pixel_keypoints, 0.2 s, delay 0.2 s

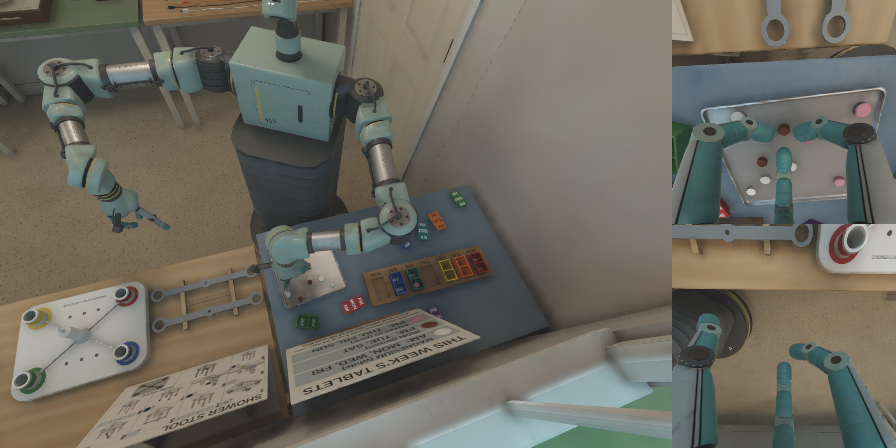R -597 -11 931, -7 46 88, -98 -22 4, 62, tips 0 -85 146, 13 8 147, -14 8 147. L -145 160 964, -8 47 88, -70 -66 29, 24, tips 0 20 133, 17 -10 132, -17 -10 133. Base. Camera 959, 7 -47 -88

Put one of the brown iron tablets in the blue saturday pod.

R282462500315498500292489500t500501500i500500500m500500500 L452555504448566505459584502t500499499i500500500m500500500 B500500500
